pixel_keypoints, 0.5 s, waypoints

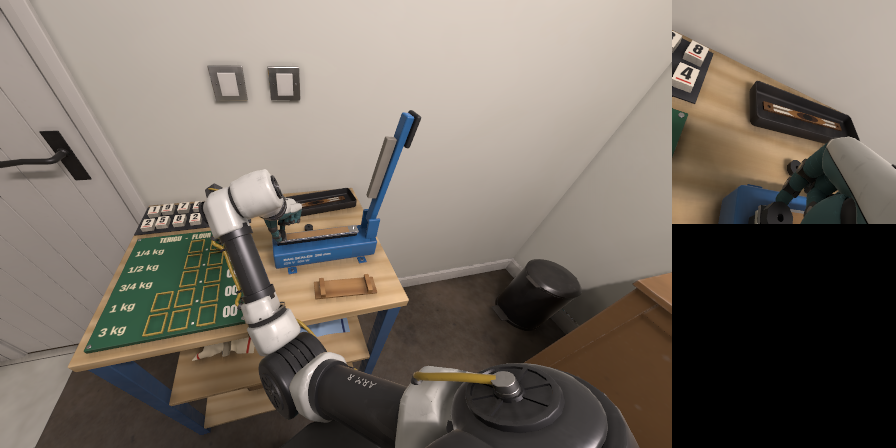R -146 22 646, -6 75 66, 16 -65 74, 12, tips 12 28 124, 15 66 126, 7 45 63, -10 43 56, -22 42 50. Base. Head -35 37. Camera 555, 6 -74 -67

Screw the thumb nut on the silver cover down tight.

R437436483440508468449486498t502484500i500516500m499500507r500498507l500498504 B500500500
